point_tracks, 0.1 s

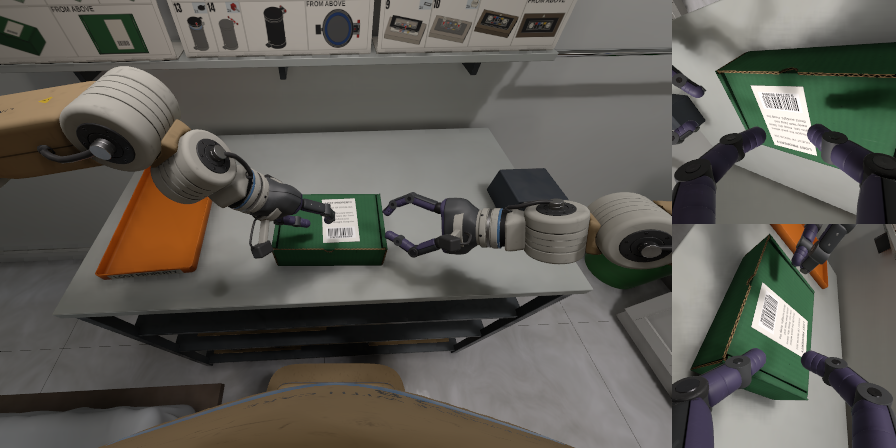R 104 -1 493, -79 -5 62, -12 -97 -22, 28, tips 0 -23 146, 0 22 146. L -37 -6 490, 52 24 82, -86 14 50, 34, tips 0 28 146, 0 -23 147. Base. Head 0 54. Camera 1311, 0 -59 -81
0: (459.3, 225.7, 0.419)
1: (391.5, 234.8, 0.498)
2: (389.6, 209.8, 0.487)
3: (0.000, -0.023, 0.146)
4: (0.000, 0.022, 0.146)
10: (268.3, 199.5, 0.391)
11: (303.5, 221.7, 0.503)
12: (327.1, 217.5, 0.476)
13: (0.000, 0.028, 0.146)
14: (0.000, -0.023, 0.147)
base: (0.000, 0.000, 0.000)
head: (-0.001, 0.941)

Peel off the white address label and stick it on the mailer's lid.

0: (479.9, 220.3, 0.405)
1: (406.9, 232.7, 0.486)
2: (405.1, 202.6, 0.473)
3: (0.000, -0.028, 0.146)
4: (0.000, 0.027, 0.146)
10: (236.6, 190.1, 0.378)
11: (279.1, 215.4, 0.491)
12: (303.8, 210.4, 0.462)
13: (0.000, 0.029, 0.145)
14: (0.000, -0.028, 0.147)
head: (0.002, 0.941)
